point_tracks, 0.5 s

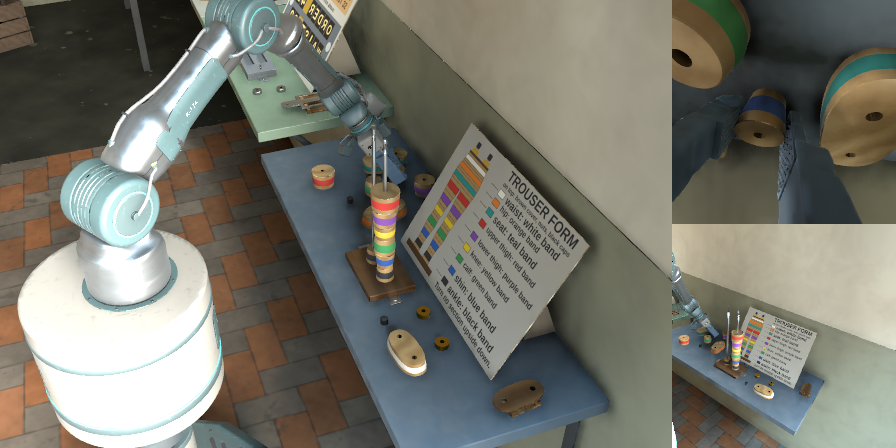R 149 -133 1850, 57 64 52, -5 -60 80, 36. Base. Camera 1041, -4 -80 -60
0: (369.4, 133.4, 1.788)
1: (398.0, 174.5, 1.827)
2: (395.3, 161.8, 1.872)
base: (0.000, 0.000, 0.000)

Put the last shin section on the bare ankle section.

0: (368.3, 110.8, 1.740)
1: (397.1, 153.5, 1.780)
2: (396.0, 142.7, 1.818)
